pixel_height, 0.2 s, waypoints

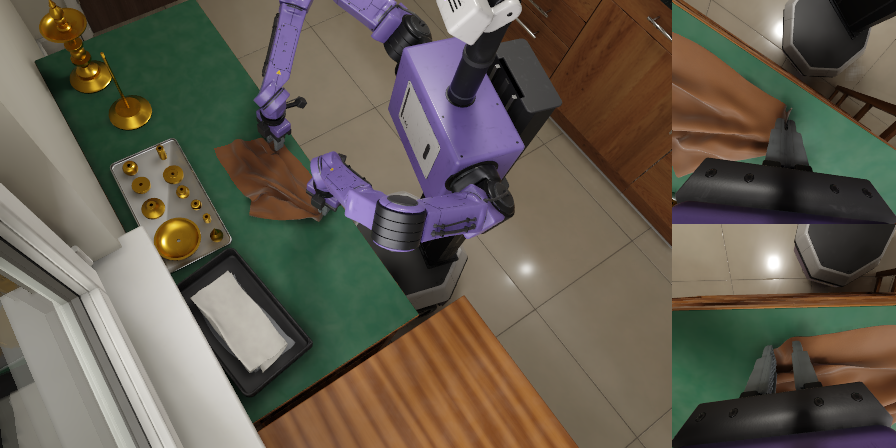R -92 1322 850, 0 100 0, 67 0 -74, 25. L 54 1304 629, 0 100 0, 82 0 -58, 3. Base. Camera 1335, 6 91 41, 100 -7 0

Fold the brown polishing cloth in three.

R274141009500500501499 L323207031500500500497 B500500499
